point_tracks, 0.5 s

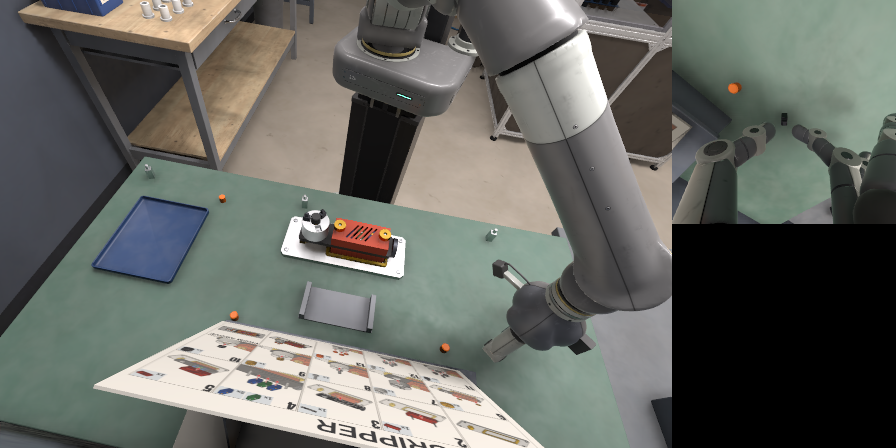R 310 215 600, -9 59 80, 83 -41 39, 21, tips 0 -23 176, 30 125 157, 0 21 178, -30 116 164. Base. Camera 641, 9 -59 -80
0: (540.8, 315.4, 0.504)
1: (494.8, 344.8, 0.592)
2: (508.7, 332.7, 0.608)
3: (0.000, -0.023, 0.176)
4: (0.030, 0.125, 0.157)
5: (0.000, 0.021, 0.178)
6: (-0.030, 0.116, 0.164)
base: (0.000, 0.000, 0.000)

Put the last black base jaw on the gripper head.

0: (534.8, 318.5, 0.516)
1: (490.5, 346.9, 0.605)
2: (504.3, 334.9, 0.621)
3: (0.000, -0.023, 0.175)
4: (0.030, 0.124, 0.157)
6: (-0.030, 0.124, 0.158)
